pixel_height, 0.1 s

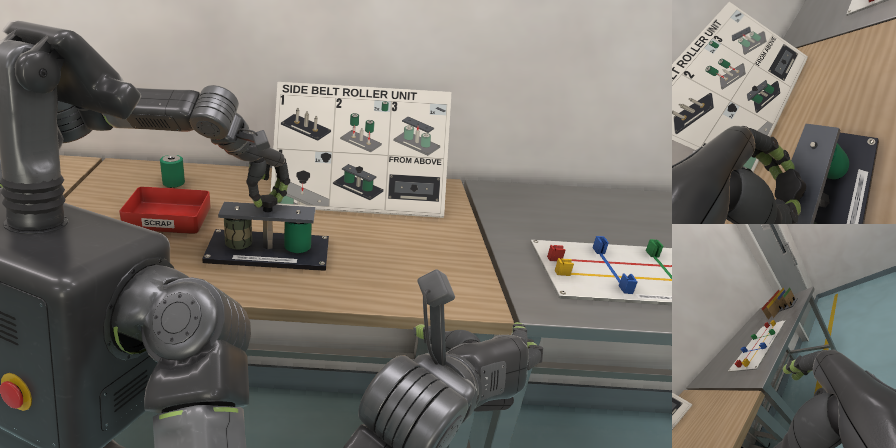R 184 437 520, -2 42 91, 100 2 2, 96, tips 15 -12 123, 23 106 124, 6 106 125, -10 40 66, -21 39 60. L -112 516 1004, 0 100 0, -68 0 -73, 28, tips 13 -25 124, 24 -68 125, 5 -67 124, -10 -41 57, -22 -41 52. Base. Camera 643, 2 49 87, 100 -5 0

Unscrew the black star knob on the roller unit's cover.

R471333205t500500500i499500500m500500500r500500500l500500500 L267197127500435500485t505479494i499508498m500509497r500500500l500499499 B500500500
